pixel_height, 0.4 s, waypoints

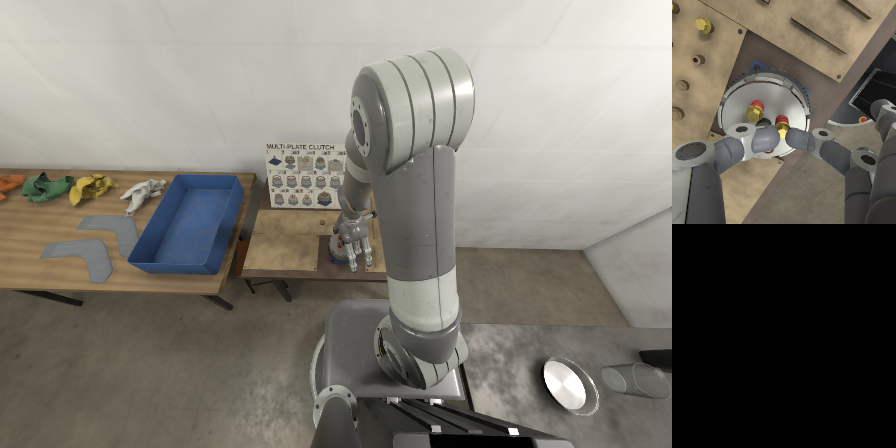R 51 762 407, 0 100 0, 40 0 -92, 5, tips 0 -16 158, 30 100 174, 0 11 160, -30 100 174. Camera 874, 0 84 55, 100 0 0

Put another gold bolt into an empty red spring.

R348242116500483500504t500497500i500500500m500502500r500500500
